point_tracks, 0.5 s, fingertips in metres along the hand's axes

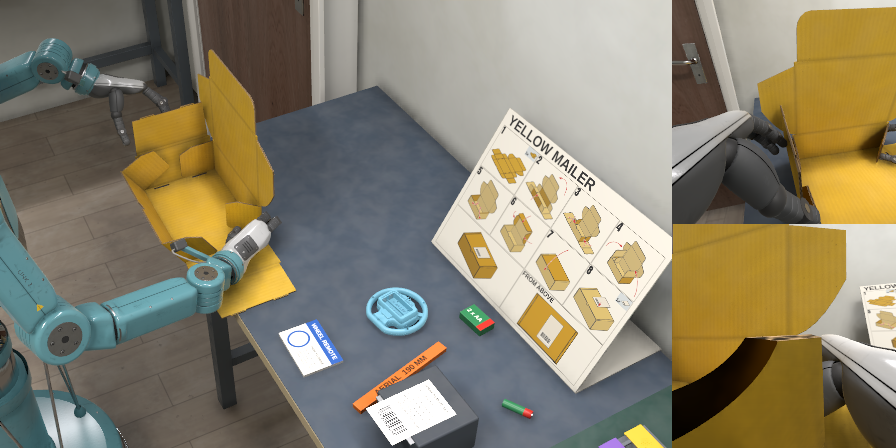R -165 12 1799, -6 -14 99, 81 -58 -4, 36, tips 31 25 122, 21 75 125, 4 76 126. L -379 -191 1853, 42 89 18, -78 46 -42, 81, tips 16 3 124, 21 -93 126, 4 -93 125. Base. Camera 1214, 0 -75 -66
0: (248.4, 238.8, 1.681)
1: (238.9, 237.4, 1.800)
2: (262.1, 220.7, 1.798)
3 thumb: (0.031, 0.025, 0.122)
4 index: (0.021, 0.075, 0.125)
5 middle: (0.004, 0.076, 0.126)
10: (118.4, 73.1, 1.832)
11: (124.1, 138.5, 1.831)
12: (167.9, 117.6, 1.874)
13 thumb: (0.016, 0.003, 0.124)
14 index: (0.021, -0.093, 0.126)
15 middle: (0.004, -0.093, 0.125)
base: (0.000, 0.000, 0.000)

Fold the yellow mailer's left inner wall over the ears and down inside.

0: (247.5, 241.4, 1.688)
1: (237.4, 241.9, 1.808)
2: (263.5, 222.6, 1.805)
3 thumb: (0.016, 0.016, 0.124)
4 index: (0.021, 0.074, 0.125)
5 middle: (0.004, 0.075, 0.126)
10: (108.3, 88.7, 1.796)
11: (115.4, 156.4, 1.828)
12: (159.6, 124.6, 1.880)
13 thumb: (0.016, 0.013, 0.123)
14 index: (0.021, -0.108, 0.123)
15 middle: (0.004, -0.106, 0.125)
